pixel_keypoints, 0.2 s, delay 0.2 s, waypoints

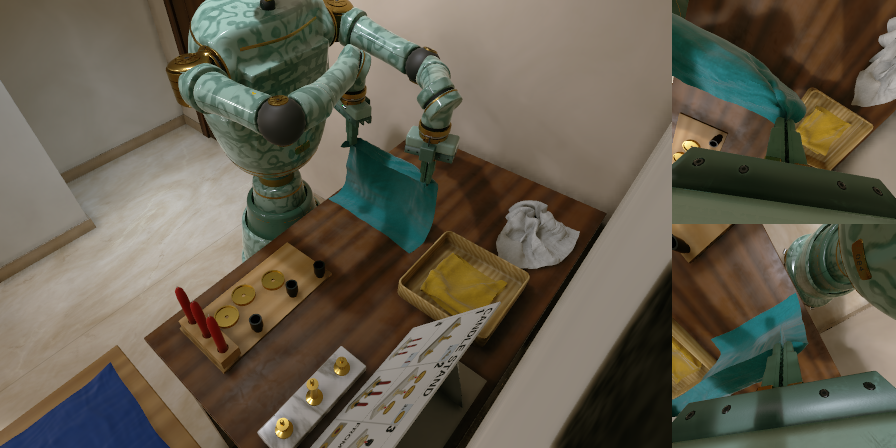R 43 -230 1140, 2 69 73, -50 -62 60, 2. L 220 -114 1023, 2 69 72, 91 29 -31, 2. Base. Camera 897, -2 -69 -72

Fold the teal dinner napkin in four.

R524322540526382535521374539 L603375545601435541590431542 B500500500
